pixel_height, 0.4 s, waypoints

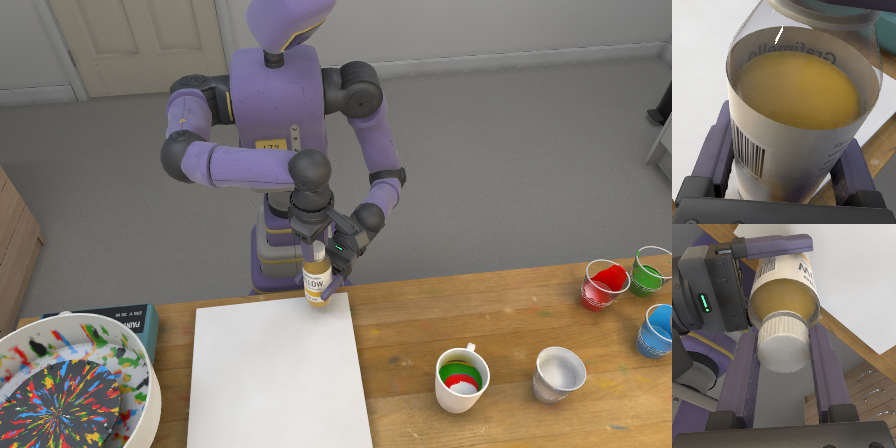R -45 691 574, 0 100 0, -57 0 -82, 30. L -53 787 564, -60 17 -78, -79 -1 61, 50. Camera 882, -1 74 67, 100 1 0

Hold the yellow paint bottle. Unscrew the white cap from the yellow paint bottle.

R315247191500399500470 L312285095500500499490
